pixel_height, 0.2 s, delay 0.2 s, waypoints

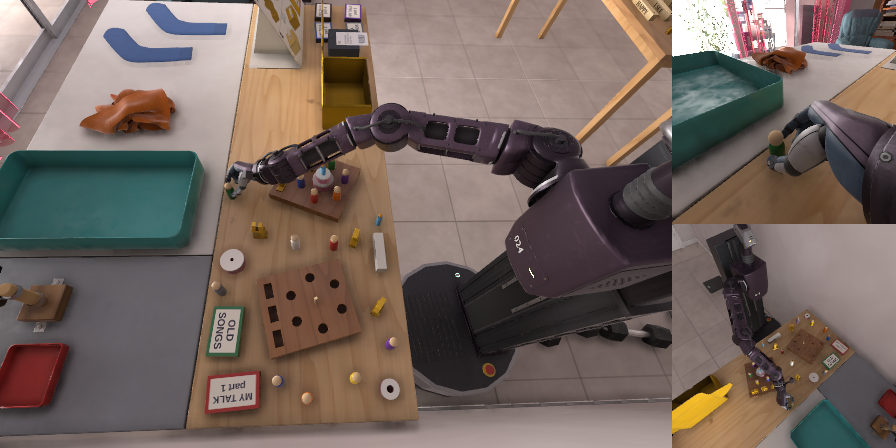R -257 737 500, -58 74 -34, -51 0 86, 17, tips 13 19 104, 13 60 105, 5 36 62, -9 34 56, -18 33 50. Camera 775, 4 88 47, 100 -4 0

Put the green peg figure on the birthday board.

R230188035501499499493t499505500i499494500m501500500r500500500l500500500
